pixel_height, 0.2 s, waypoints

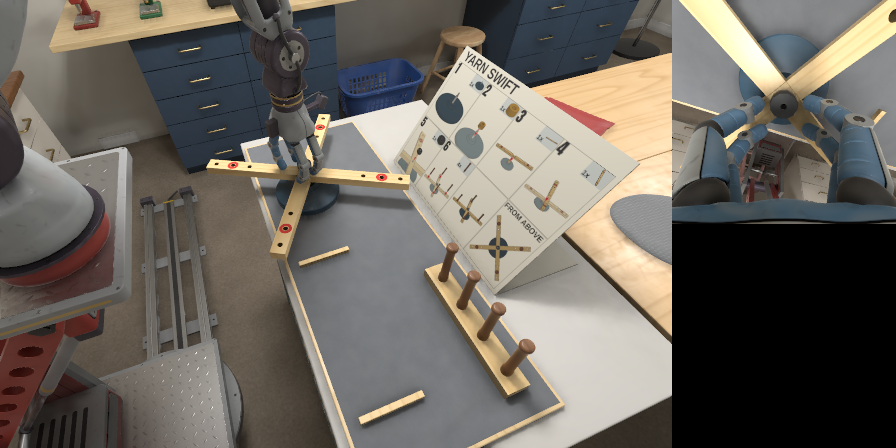R -103 509 617, 0 100 0, 68 0 -73, 42, tips 19 -29 147, 18 29 147, -18 29 146, -18 -29 146. Base. Camera 608, -3 75 66, 100 4 0

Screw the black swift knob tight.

R300167099500439500499t500500500i500500500m500500500r500500500 B500500500
